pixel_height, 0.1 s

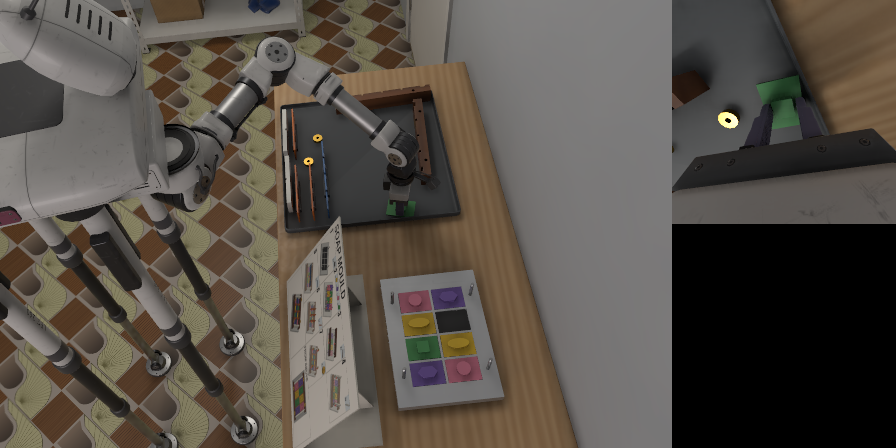R 83 1312 957, 1 100 0, -19 1 -98, 32. Base. Camera 1336, -6 82 57, 100 7 0

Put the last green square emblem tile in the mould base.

R400204024500500500487 B500500500
